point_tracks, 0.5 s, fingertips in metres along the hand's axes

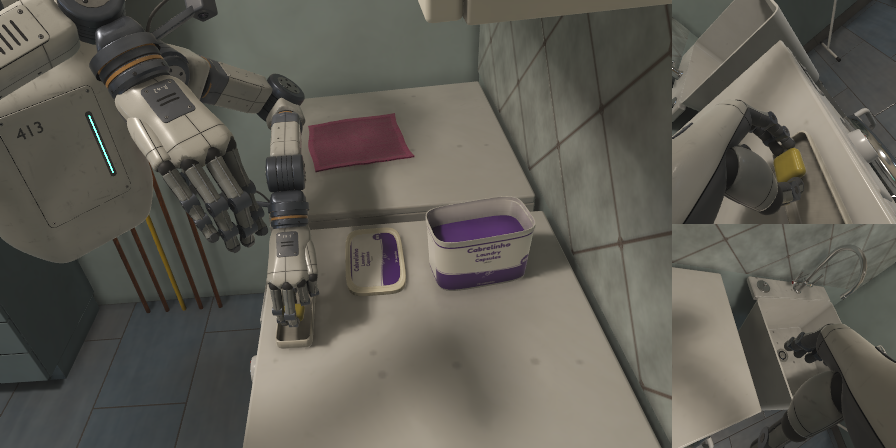R -120 -18 564, 11 79 61, 70 37 -61, 96, tips 15 -12 123, 21 106 124, 4 106 125, -13 107 122, -28 104 102. L -74 139 894, 11 82 56, 1 -56 83, 31, tips 15 -24 124, 24 -69 125, 6 -71 125, -9 -40 60, -21 -40 55. Camera 690, -11 -79 -61
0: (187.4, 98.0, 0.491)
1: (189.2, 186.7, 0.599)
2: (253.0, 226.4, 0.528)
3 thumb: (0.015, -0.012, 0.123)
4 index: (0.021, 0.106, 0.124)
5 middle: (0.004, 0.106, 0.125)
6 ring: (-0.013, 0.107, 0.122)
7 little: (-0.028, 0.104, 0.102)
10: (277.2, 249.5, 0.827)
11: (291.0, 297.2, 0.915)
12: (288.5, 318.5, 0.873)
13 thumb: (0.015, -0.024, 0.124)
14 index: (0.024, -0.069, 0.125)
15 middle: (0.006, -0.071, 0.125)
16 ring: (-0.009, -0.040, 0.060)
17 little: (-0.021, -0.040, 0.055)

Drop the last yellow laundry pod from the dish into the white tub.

0: (187.2, 98.2, 0.491)
1: (189.1, 186.8, 0.599)
2: (252.8, 226.6, 0.528)
10: (304.6, 185.5, 0.778)
11: (319.9, 244.1, 0.860)
12: (318.5, 258.2, 0.831)
13 thumb: (0.015, -0.029, 0.123)
14 index: (0.024, -0.065, 0.125)
15 middle: (0.006, -0.068, 0.125)
16 ring: (-0.010, -0.041, 0.059)
17 little: (-0.021, -0.040, 0.054)
